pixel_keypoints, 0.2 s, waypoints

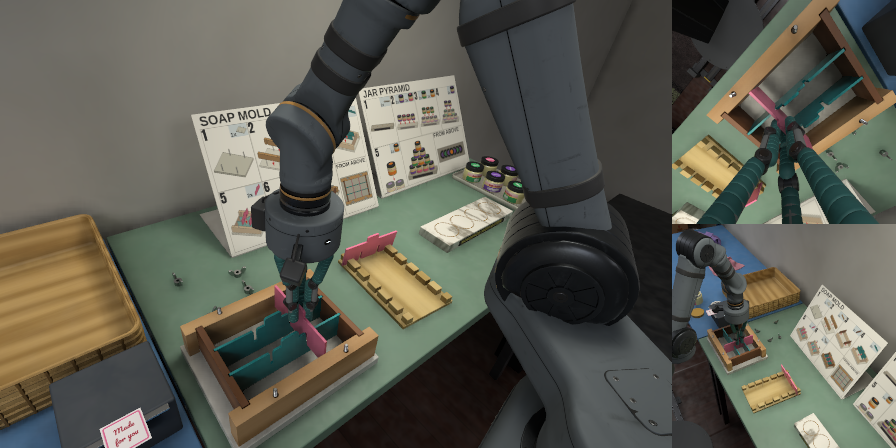R -55 135 589, -8 82 57, -78 30 -55, 9. Base. Camera 539, 8 -82 -57

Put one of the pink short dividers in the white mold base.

R466542504469626500458635508
